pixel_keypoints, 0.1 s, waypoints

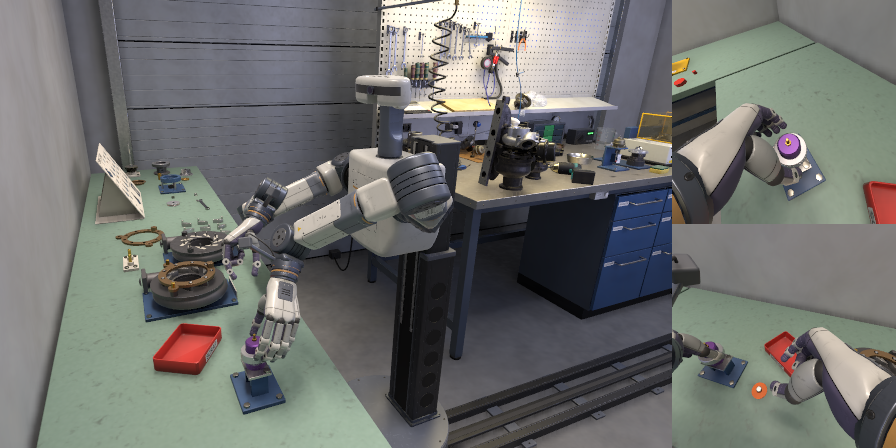R -222 118 1112, 20 96 -18, -92 12 -37, 21, tips 15 21 124, 15 71 125, 6 43 74, -10 40 66, -22 39 60. L -163 245 954, -43 88 20, -32 -36 88, 68, tips 15 -5 124, 21 -88 125, 4 -88 125, -12 -89 122, -28 -90 108. Base. Camera 1503, 2 -94 -35

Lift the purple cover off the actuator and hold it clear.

R400500500414569499400572501t500500500i500500500m500500500r500500499l500500500 L448603503418658497425693504t500500500i500500500m500500500r500500500l500500500 B500500500
